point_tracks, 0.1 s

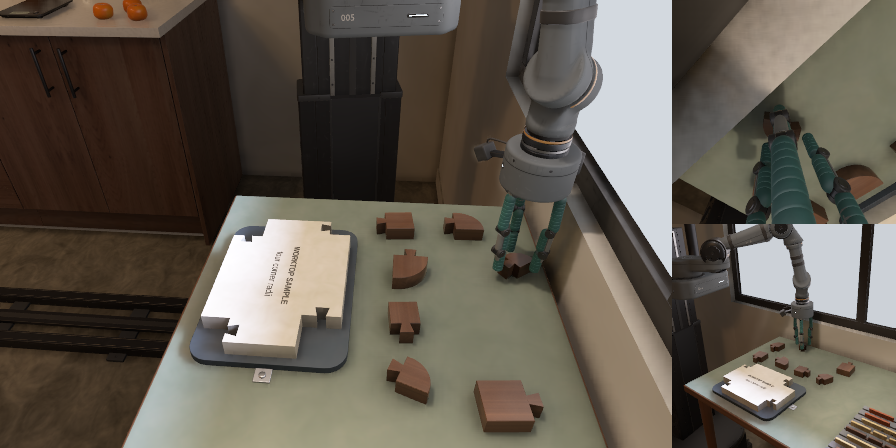R 291 53 807, 1 80 60, -8 60 -80, 50. Base. Camera 567, -1 -80 -60
0: (530.4, 193.8, 0.735)
1: (509.8, 241.8, 0.835)
2: (518.6, 270.1, 0.779)
base: (0.000, 0.000, 0.000)

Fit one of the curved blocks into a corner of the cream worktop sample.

0: (530.5, 193.8, 0.735)
1: (512.1, 249.4, 0.819)
2: (516.0, 261.7, 0.795)
